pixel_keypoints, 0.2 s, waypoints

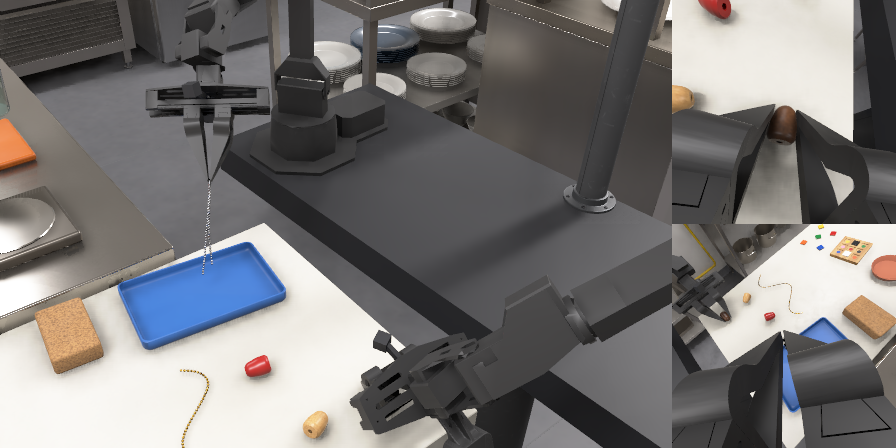R -154 -63 841, 4 98 -19, -100 3 -7, 2. L 47 187 811, -42 25 87, 79 -37 49, 20. Camera 644, 0 -80 -59

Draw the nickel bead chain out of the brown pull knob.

R371283501379421501365420501 L593727500548727497528745503
